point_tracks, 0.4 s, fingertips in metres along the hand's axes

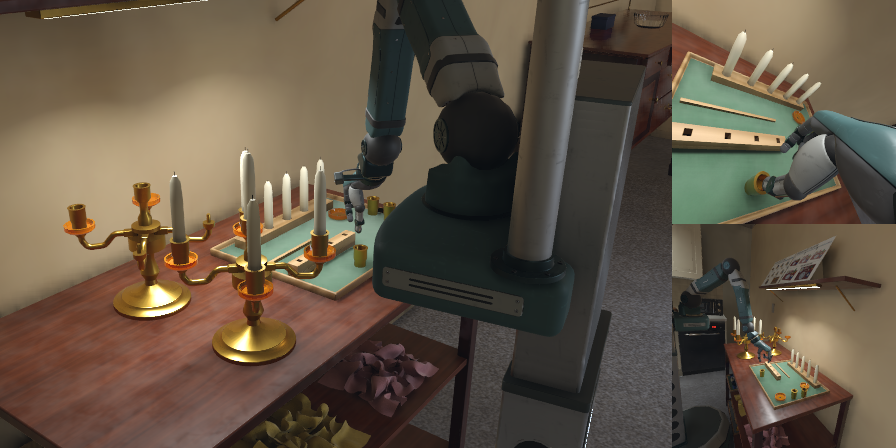R 40 -6 1598, -2 92 40, -27 -39 88, 26, tips 15 18 124, 15 76 125, 6 43 74. Base. Camera 1503, 2 -92 -40
0: (354.9, 169.0, 1.550)
1: (356.3, 224.5, 1.577)
2: (350.2, 216.5, 1.618)
3 thumb: (0.015, 0.018, 0.124)
4 index: (0.015, 0.076, 0.125)
5 middle: (0.006, 0.043, 0.074)
base: (0.000, 0.000, 0.000)

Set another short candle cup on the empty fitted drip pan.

0: (362.6, 178.1, 1.556)
1: (363.7, 233.2, 1.584)
2: (357.9, 224.9, 1.625)
3 thumb: (0.015, 0.019, 0.125)
